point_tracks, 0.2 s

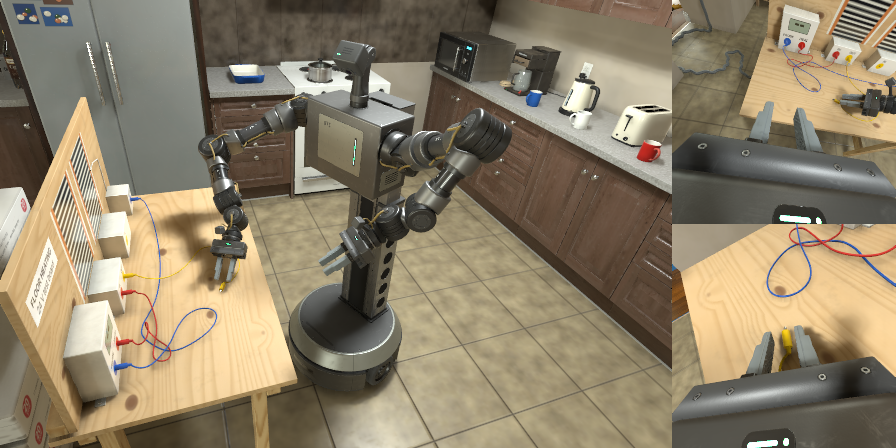R -370 174 1382, -11 92 -38, -99 -10 5, 30. L -26 110 1110, -84 54 4, -32 -54 78, 30. Base. Camera 976, 6 -83 -56
0: (229.8, 241.7, 1.427)
1: (229.6, 276.8, 1.381)
2: (214.7, 275.1, 1.383)
10: (363.4, 240.2, 1.105)
11: (322.3, 259.1, 1.129)
12: (327.9, 270.8, 1.091)
base: (0.000, 0.000, 0.000)

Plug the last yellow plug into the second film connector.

0: (229.3, 245.6, 1.431)
1: (229.4, 280.7, 1.385)
2: (214.5, 279.1, 1.387)
10: (363.4, 240.1, 1.105)
11: (322.4, 259.1, 1.129)
12: (328.0, 270.8, 1.091)
